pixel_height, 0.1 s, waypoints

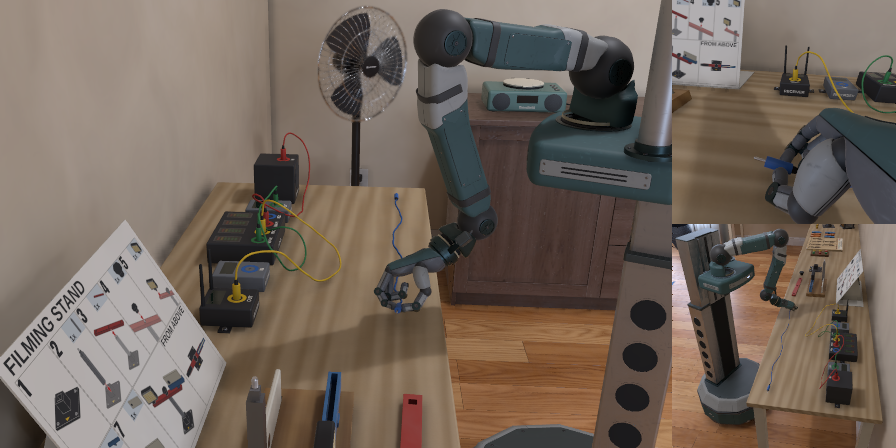R 119 668 1201, -22 79 -58, -95 -2 32, 1, tips 18 34 106, 19 56 107, 7 45 63. Base. Camera 698, 0 38 93, 100 -1 0

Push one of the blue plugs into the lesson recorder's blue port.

R392304045506495504499t501508496i501494497m500500500 B500500499
